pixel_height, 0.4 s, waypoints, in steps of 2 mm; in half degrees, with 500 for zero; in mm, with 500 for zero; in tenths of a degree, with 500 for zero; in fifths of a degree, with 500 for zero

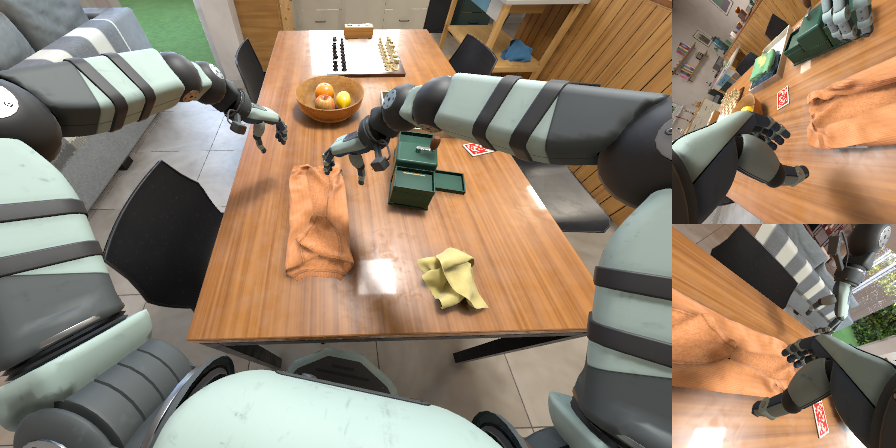R 18 392 408, 0 100 -1, -90 0 44, 71, tips 12 -3 104, 17 81 105, 3 81 105, -11 81 102. L -165 396 526, 0 100 0, -74 -1 -67, 44, tips 12 -11 104, 18 -67 105, 3 -68 105, -11 -68 102. Base. Head 10 55. Camera 1277, 0 82 57, 100 0 0

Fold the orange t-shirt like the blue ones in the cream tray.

R342174443500500500501t500499500i500500500m500500500r500499500 L271143440500500500499t500500500i500499500m500500500r500499500 B501502606
